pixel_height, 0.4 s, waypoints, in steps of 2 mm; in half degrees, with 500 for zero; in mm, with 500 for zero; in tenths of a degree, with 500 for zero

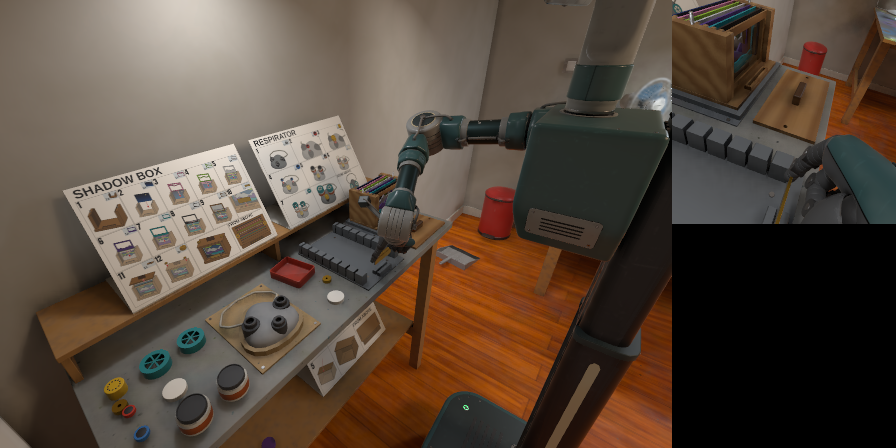R 115 533 763, -32 91 27, 66 1 75, 52, tips 15 1 125, 15 91 126, 6 44 67, -10 40 59, -21 40 54. Base. Camera 1447, -2 50 87, 100 4 0

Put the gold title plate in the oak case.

R388225481500500500485t500511501i501489501m500500497r500501498l500501498
